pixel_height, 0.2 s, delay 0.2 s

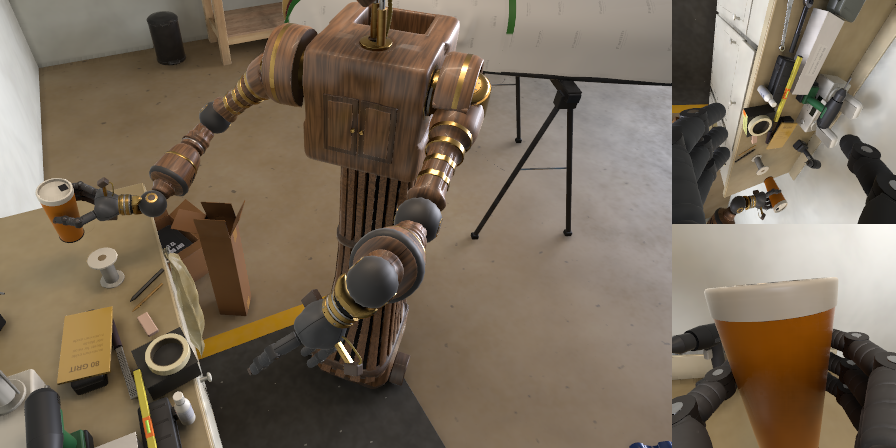R -739 933 1000, -97 -14 -21, -20 -11 97, 70, tips 0 -47 144, 23 42 146, 0 41 147, -23 39 146. L -83 762 443, -60 80 -7, -63 -52 -57, 104, tips 0 62 145, 23 -60 147, 0 -60 147, -23 -59 147. Camera 1165, 0 70 71, 100 -1 0

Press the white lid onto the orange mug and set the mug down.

R070203168490530485485t500551482i500471494m500471494r500471493 L284357404500500500501t500500500i500500501m500500500r500500500
